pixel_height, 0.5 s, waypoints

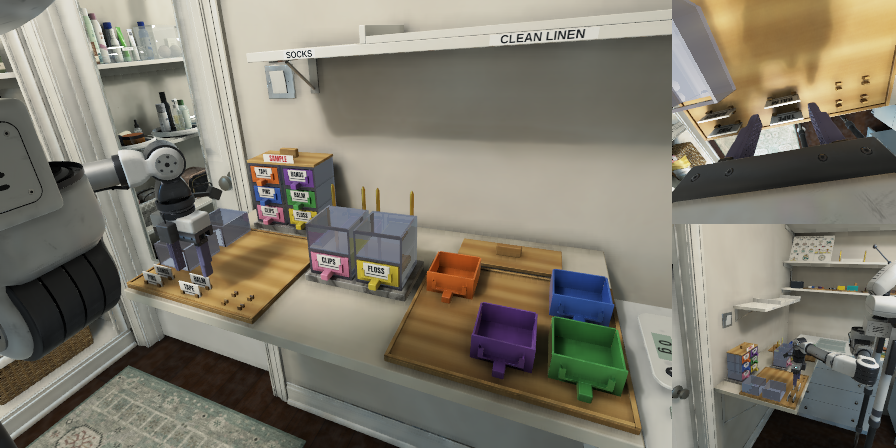R -322 392 692, 0 100 1, 89 0 -45, 65. Base. Camera 456, -3 42 91, 100 8 0

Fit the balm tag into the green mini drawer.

R195275042 B500500500
